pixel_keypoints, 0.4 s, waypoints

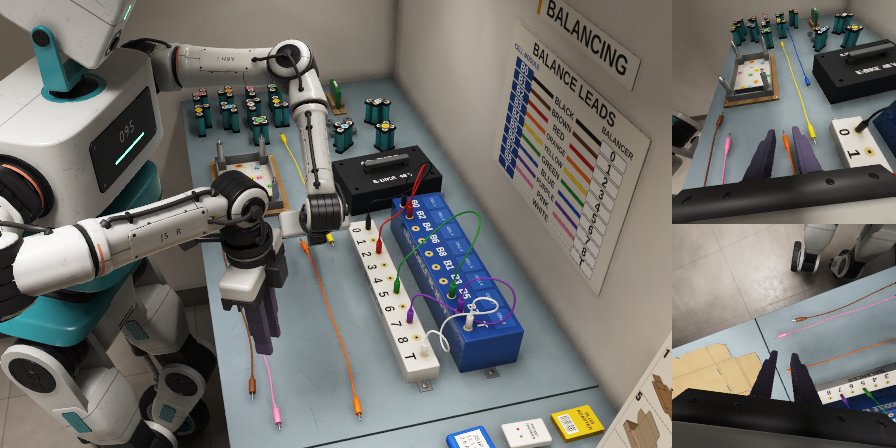R -103 171 1044, 8 79 61, 25 -61 75, 24. L -65 11 1450, -17 12 98, 97 -14 18, 30. Base. Camera 982, 0 -78 -63

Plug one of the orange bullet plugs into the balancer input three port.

R419581500427684500436652500 L474502506481509505455514506
